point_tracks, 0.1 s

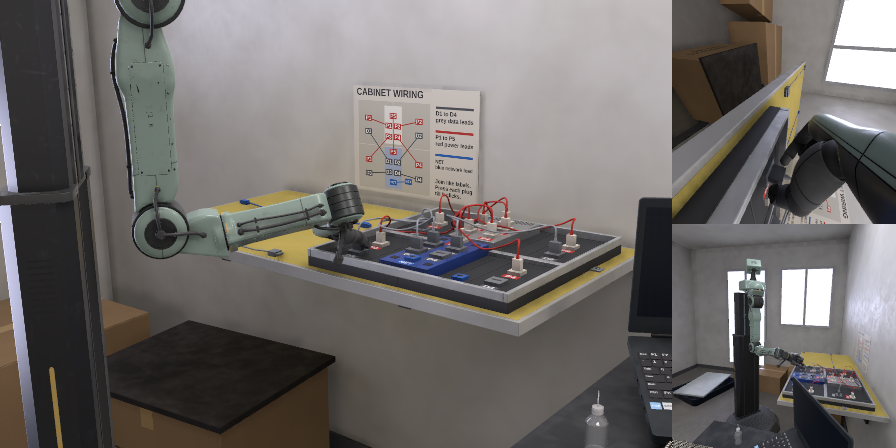R 42 38 1813, 56 34 76, -76 -17 63, 20, tips 20 29 148, 20 82 150, 9 53 78, -13 50 72. Base. Camera 531, -2 -97 -24
0: (323.0, 221.7, 1.722)
1: (361.2, 241.7, 1.800)
2: (347.3, 238.5, 1.825)
3: (0.020, 0.029, 0.148)
4: (0.020, 0.082, 0.150)
5: (0.009, 0.053, 0.078)
6: (-0.013, 0.050, 0.072)
base: (0.000, 0.000, 0.000)

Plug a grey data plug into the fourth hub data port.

0: (322.6, 221.9, 1.721)
1: (360.6, 241.9, 1.799)
2: (347.0, 238.7, 1.824)
3: (0.020, 0.029, 0.149)
4: (0.020, 0.083, 0.150)
5: (0.008, 0.051, 0.087)
6: (-0.013, 0.049, 0.078)
